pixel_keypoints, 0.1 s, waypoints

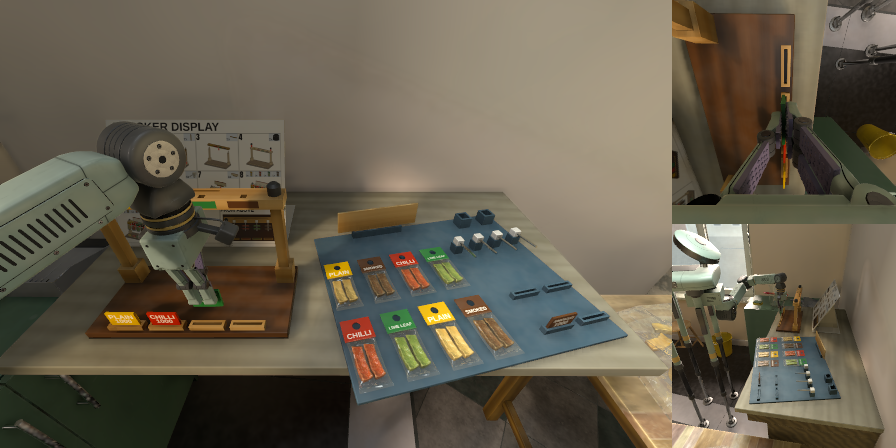R -225 116 485, 2 81 59, 0 59 -81, 4. Base. Head -20 36. Camera 494, 0 -81 -59

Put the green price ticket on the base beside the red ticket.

R342549550367617538364631548 B500500500 E499500
